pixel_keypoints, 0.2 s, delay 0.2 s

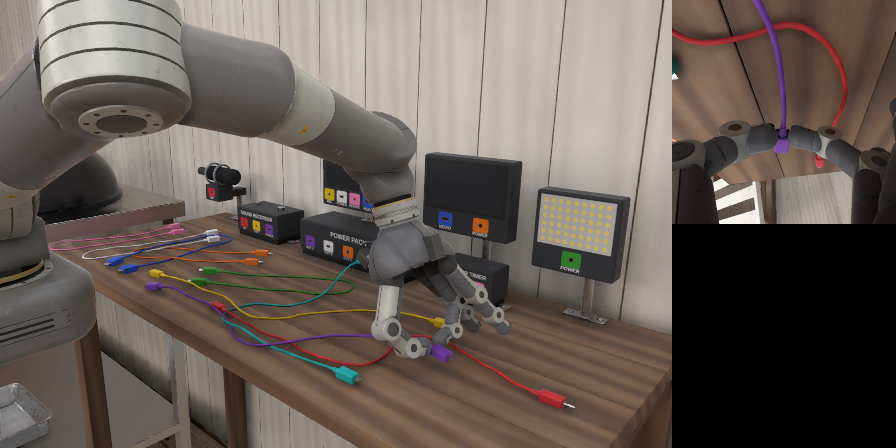R 131 168 748, 27 96 0, 81 -23 53, 9, tips 0 -18 157, 30 107 170, 0 14 160, -30 105 172. Base. Camera 392, 0 -97 -25

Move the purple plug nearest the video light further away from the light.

R572554498590687501601679495t500511494i500492505m500481489r500495502 B500500500
